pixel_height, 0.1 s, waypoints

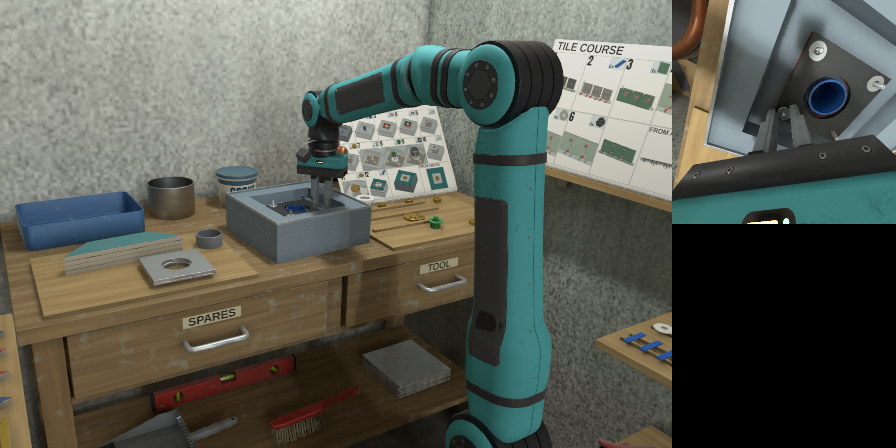R -20 428 1337, 0 100 0, -96 0 28, 18. Camera 517, 1 34 94, 100 -3 0

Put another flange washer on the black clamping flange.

R320205084500500500497
